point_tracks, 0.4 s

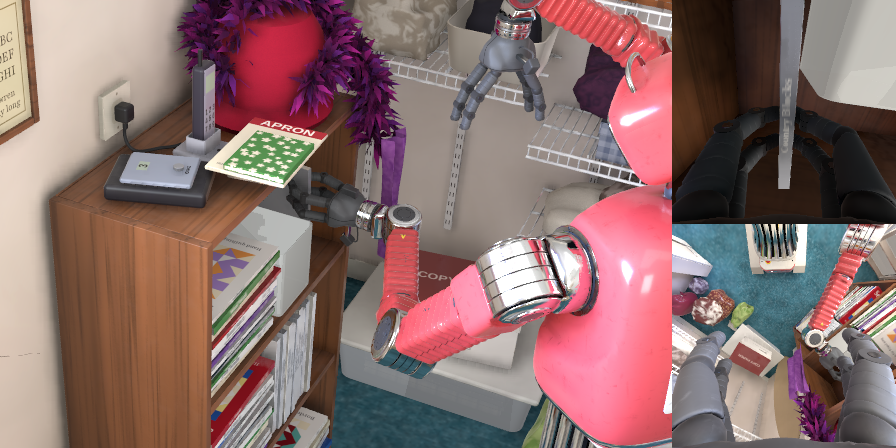R 284 -193 1847, -7 85 52, -93 14 -35, 126, tips 18 -74 147, 18 74 147, -18 74 147, -18 -74 147. L -80 -71 2118, -88 -34 32, -46 52 -72, 5, tips 19 11 145, 18 -9 145, -18 -10 145, -18 11 146. Camera 1263, 7 -85 -52
0: (508.0, 48.4, 1.785)
1: (533.3, 108.4, 1.873)
2: (460.3, 117.0, 1.822)
3: (0.018, -0.074, 0.147)
4: (0.018, 0.074, 0.147)
5: (-0.018, 0.074, 0.147)
6: (-0.018, -0.074, 0.147)
10: (348.2, 207.4, 2.079)
11: (292.0, 190.6, 2.109)
12: (298.0, 184.5, 2.127)
13: (0.019, 0.011, 0.145)
14: (0.018, -0.009, 0.145)
15: (-0.018, -0.010, 0.145)
16: (-0.018, 0.011, 0.146)

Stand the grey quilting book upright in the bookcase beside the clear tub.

0: (508.4, 48.4, 1.784)
1: (533.7, 108.4, 1.872)
2: (460.7, 117.0, 1.821)
10: (348.6, 209.2, 2.083)
11: (292.1, 192.1, 2.108)
12: (296.6, 187.0, 2.123)
13: (0.018, -0.019, 0.126)
14: (0.018, 0.036, 0.107)
15: (-0.018, 0.034, 0.108)
16: (-0.018, -0.030, 0.117)
